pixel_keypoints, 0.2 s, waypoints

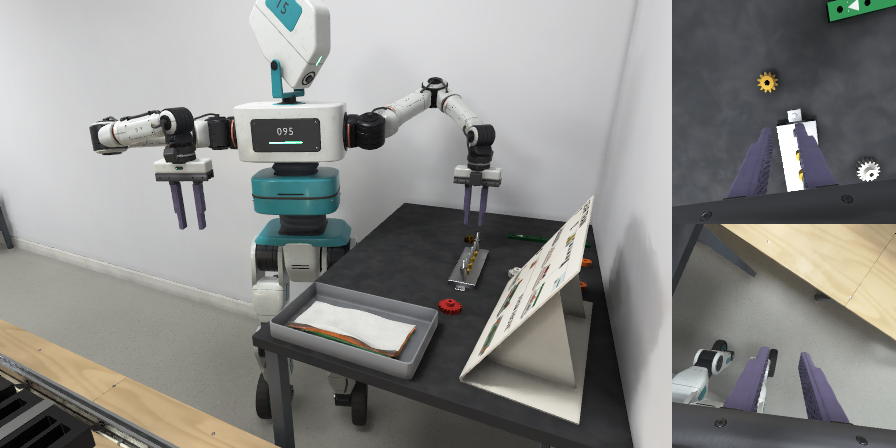R -370 0 1049, 2 94 35, -100 -1 8, 40. L 423 -10 1250, 3 94 35, 89 13 -44, 30. Base. Camera 538, -3 -94 -35

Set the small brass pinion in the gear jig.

R350431499368498499346498499 L637437529643494527624490530 B500500500
